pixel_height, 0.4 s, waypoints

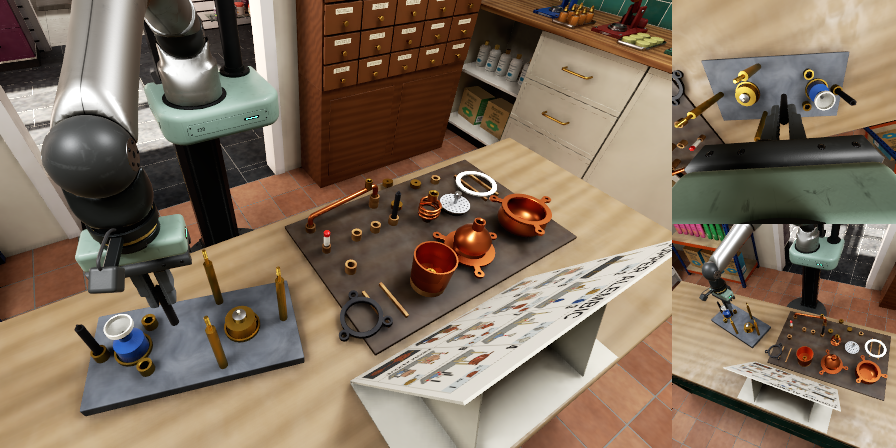R -222 430 300, 0 100 0, -95 0 -30, 11. Base. Camera 588, 2 69 72, 100 -4 0

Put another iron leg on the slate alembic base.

R124331127499504500489 B500500500
